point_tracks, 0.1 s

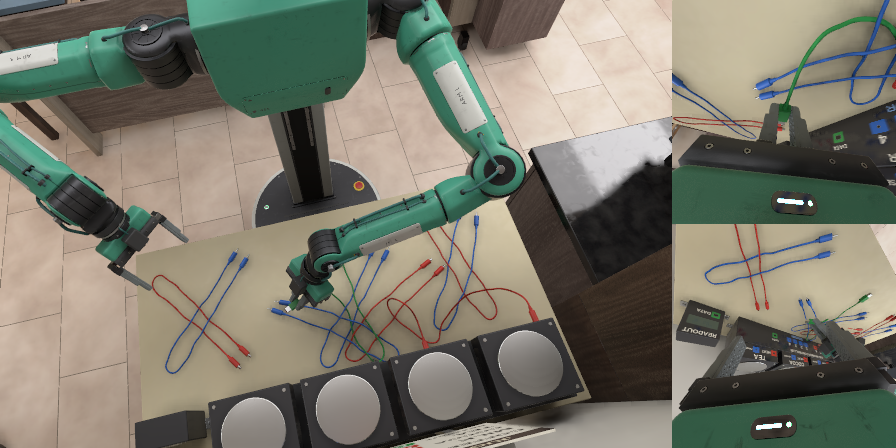R -362 78 901, 47 57 67, 51 -80 32, 110. L -93 188 1040, -35 64 69, 61 71 -34, 15. Base. Camera 1098, -4 -40 -91
0: (116.8, 227.6, 0.820)
1: (142.8, 286.0, 0.880)
2: (182.3, 235.0, 0.922)
10: (312.1, 273.0, 0.958)
11: (300.7, 306.1, 1.034)
12: (292.4, 294.9, 1.047)
base: (0.000, 0.000, 0.000)

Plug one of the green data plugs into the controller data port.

0: (116.9, 227.8, 0.820)
1: (142.8, 286.1, 0.880)
2: (182.3, 235.1, 0.922)
10: (303.0, 277.5, 0.955)
11: (295.2, 311.5, 1.030)
12: (288.8, 306.5, 1.035)
